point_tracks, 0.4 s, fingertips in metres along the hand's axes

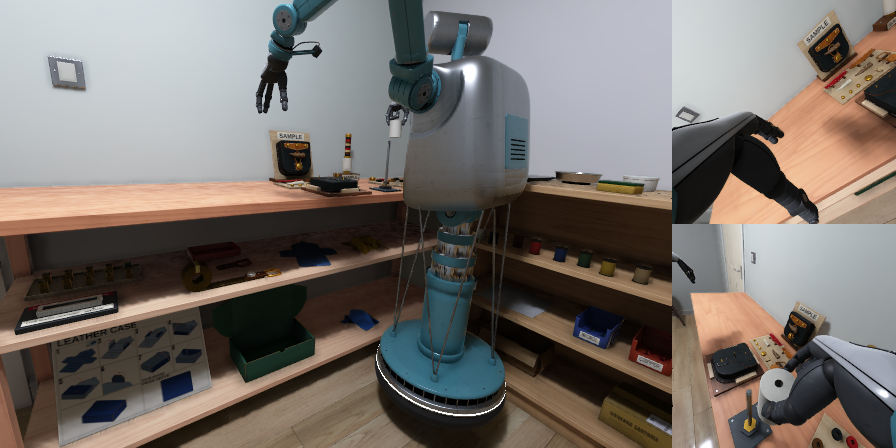R 260 -443 1338, -18 95 -25, -94 -9 32, 29, tips 15 15 124, 15 74 125, 6 45 63. L -180 -335 882, -5 97 24, 67 21 -71, 96, tips 15 12 123, 21 -106 124, 4 -106 125. Base. Camera 996, 5 -97 -24
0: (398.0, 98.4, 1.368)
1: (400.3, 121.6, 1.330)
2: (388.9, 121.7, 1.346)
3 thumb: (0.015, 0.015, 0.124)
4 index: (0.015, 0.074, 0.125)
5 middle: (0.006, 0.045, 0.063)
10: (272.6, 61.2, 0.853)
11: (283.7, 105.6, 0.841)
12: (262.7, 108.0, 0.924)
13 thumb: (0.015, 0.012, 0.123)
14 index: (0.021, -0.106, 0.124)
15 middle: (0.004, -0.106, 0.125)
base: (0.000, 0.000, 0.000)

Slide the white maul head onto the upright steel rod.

0: (394.6, 99.7, 1.360)
1: (395.0, 123.1, 1.324)
2: (387.0, 123.1, 1.335)
3 thumb: (0.017, 0.042, 0.118)
4 index: (0.018, 0.048, 0.118)
10: (272.8, 61.2, 0.853)
11: (283.9, 105.6, 0.841)
12: (262.8, 108.0, 0.923)
